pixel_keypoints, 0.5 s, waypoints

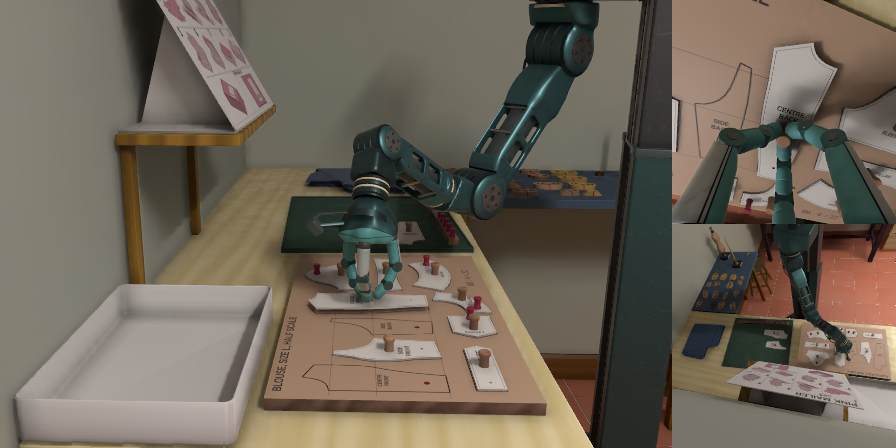R 54 113 1147, 0 97 26, 24 -25 94, 8, tips 0 -12 151, 10 5 151, -12 7 151. Base. Camera 455, 0 -96 -27

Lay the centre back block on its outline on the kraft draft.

R532498501529606504533600498t500503499i497499499m503498499 B500500501
